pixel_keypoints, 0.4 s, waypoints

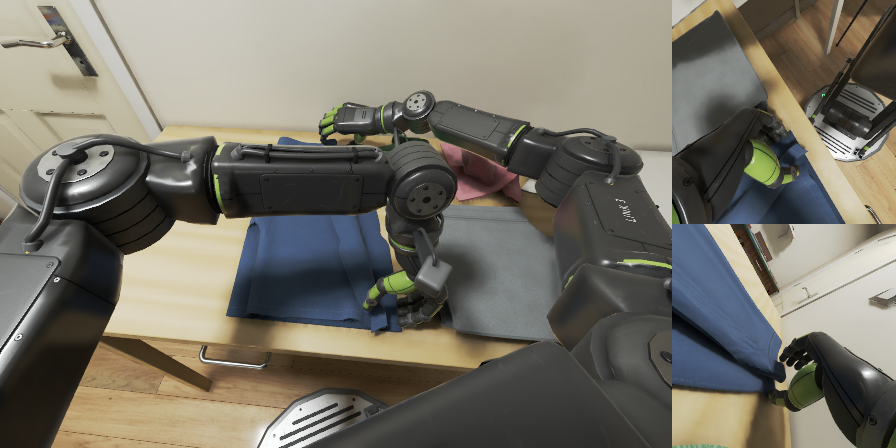R 1 -207 702, -38 17 91, -91 -27 -33, 46, tips 15 16 125, 21 77 125, 4 77 126, -12 78 122, -28 80 109. L 79 132 422, -49 64 59, -87 -40 -28, 47, tips 15 -16 124, 21 -78 125, 4 -78 125, -12 -77 122, -28 -80 109. Base. Head -20 50. Camera 1246, 0 -64 -77

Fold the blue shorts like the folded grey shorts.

R522339494513382493492370499t500500500i500501500m500500500r500500500l500500500 L612560489539617498573635491t500500500i499500500m500501500r500500500l500500500 B500500500
